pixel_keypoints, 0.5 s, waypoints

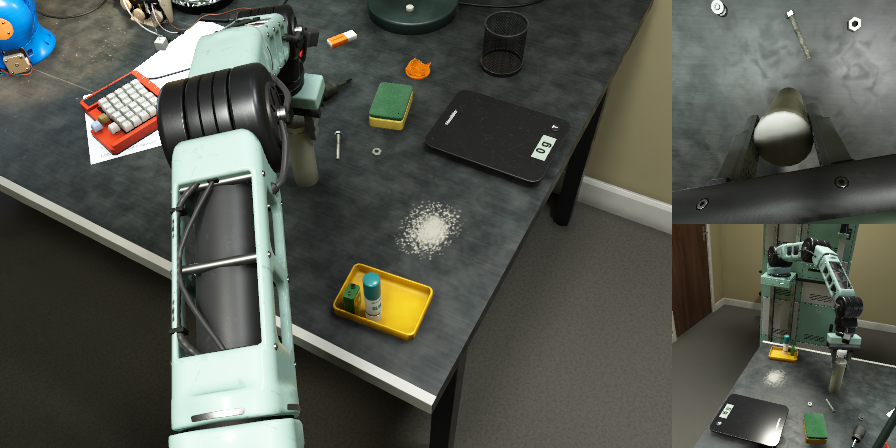R -62 -156 1119, 14 45 88, 96 16 -23, 42. Camera 885, -8 -63 -78

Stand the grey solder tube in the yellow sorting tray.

R445254455445326459477331460
